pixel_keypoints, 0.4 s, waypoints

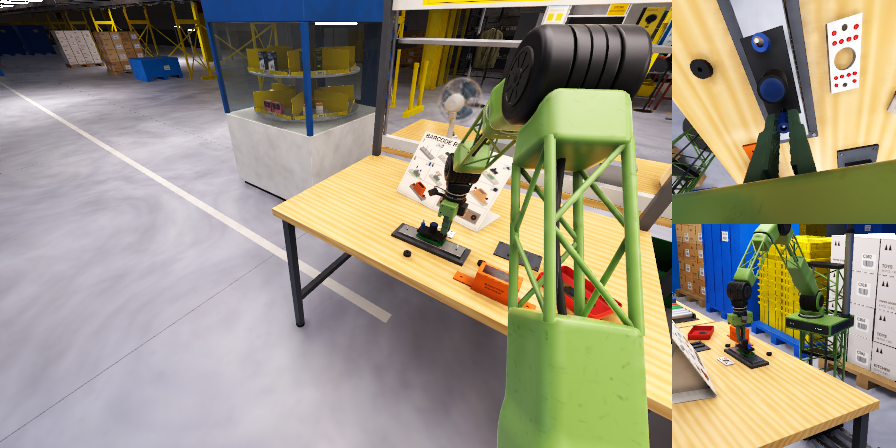R 379 31 981, 0 82 58, 62 -45 64, 13. Base. Camera 666, 0 -82 -58

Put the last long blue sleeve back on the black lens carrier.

R614474510605519513606514506 B500500500
